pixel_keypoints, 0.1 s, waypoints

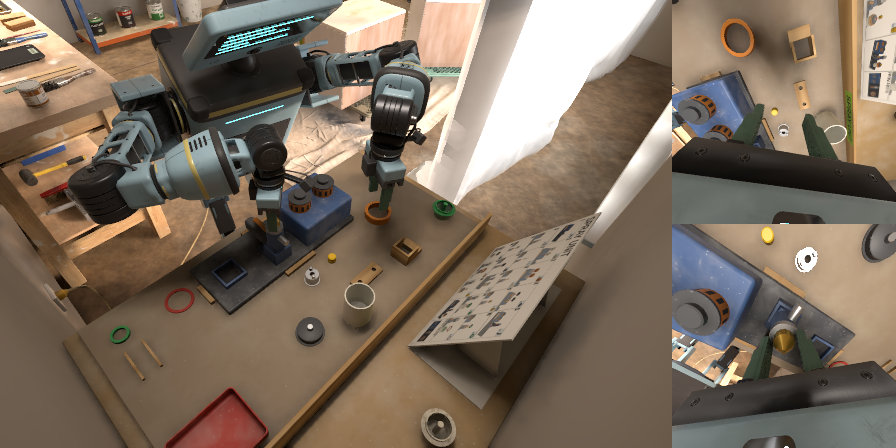R -147 -9 905, -5 68 73, 3 74 -68, 35. L 97 -64 877, -4 68 73, 29 71 -64, 54. Base. Camera 835, 5 -67 -74

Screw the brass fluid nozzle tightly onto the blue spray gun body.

R433435500439484493435500507 L548392500547473500535441500 B500500500
